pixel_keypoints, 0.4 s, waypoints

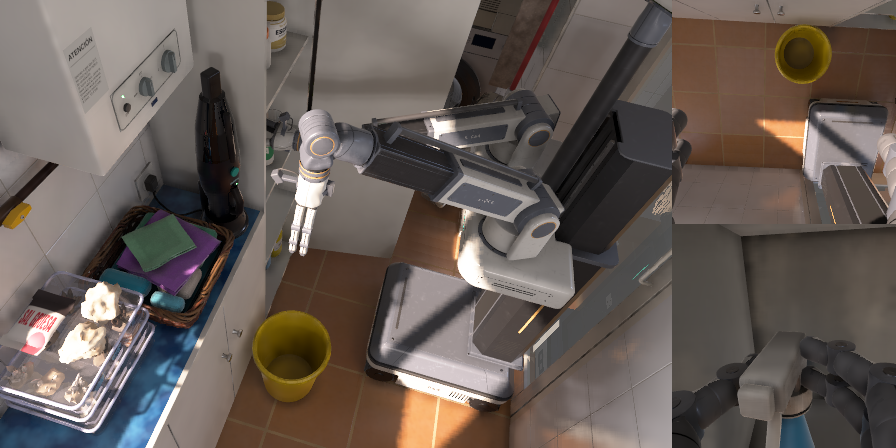R -259 -268 1387, -98 -21 6, 20 -75 63, 21, tips 0 -20 145, 12 18 147, -12 18 147. L -59 -6 1053, -12 63 77, 25 -73 64, 126, tips 0 75 145, 12 -74 147, -12 -74 147. Camera 1926, 11 -63 -77

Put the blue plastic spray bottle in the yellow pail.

R449367495407359499409350491t500526488i500478491m500478491 L476437500481459500462533500
